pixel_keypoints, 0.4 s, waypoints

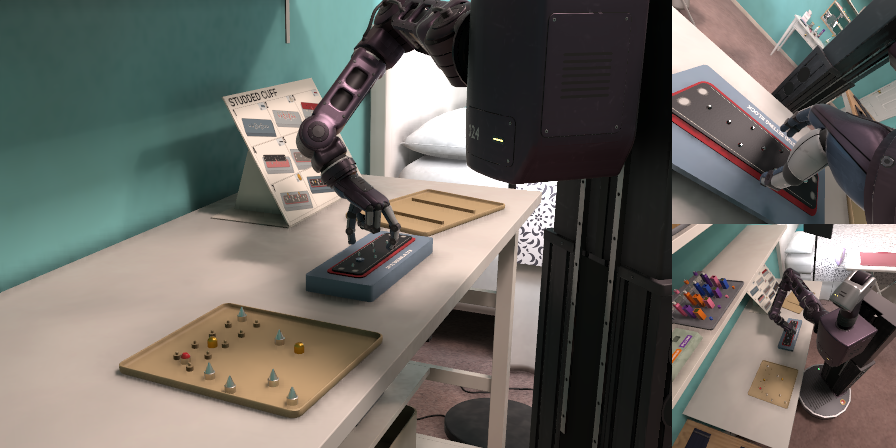R 61 28 1413, 2 97 24, 89 9 -45, 61, tips 13 3 105, 20 77 106, 5 77 106, -8 34 55, -18 33 50. Base. Camera 475, 0 -96 -27

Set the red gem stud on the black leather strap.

R500432442485534446519545440t500505500i500496500m500494500r500500500l500500500 B500500500
